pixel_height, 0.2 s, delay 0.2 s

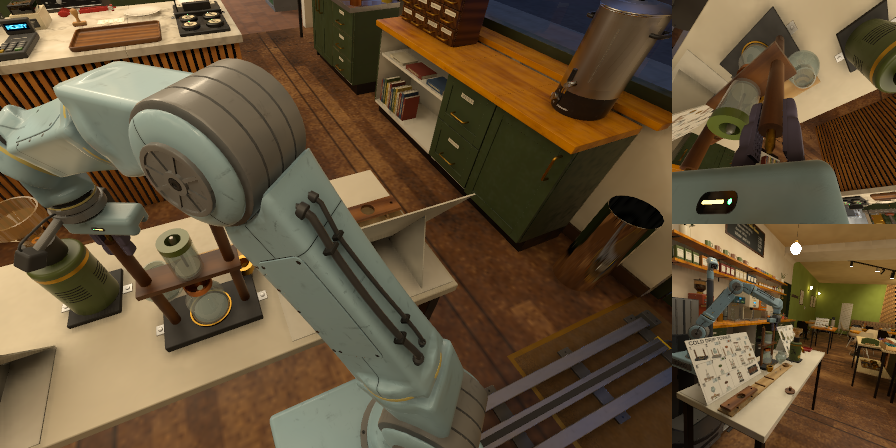R -370 423 335, 0 100 0, -100 0 4, 20. Base. Camera 697, 0 74 67, 100 0 0

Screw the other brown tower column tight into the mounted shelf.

R117243273499600499480 B500500500
